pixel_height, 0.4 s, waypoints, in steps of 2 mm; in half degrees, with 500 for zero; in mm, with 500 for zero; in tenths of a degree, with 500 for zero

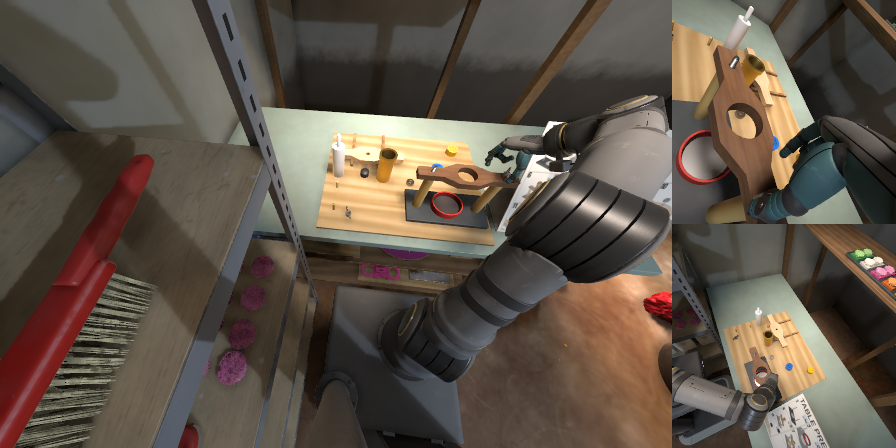R 405 412 405, 0 100 0, -48 0 88, 37, tips 14 3 105, 13 67 105, 6 36 62. Base. Camera 1393, 0 86 51, 100 0 0

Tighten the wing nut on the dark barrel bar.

R500170490500496500490t499507500i501488499m500500500 B500500500
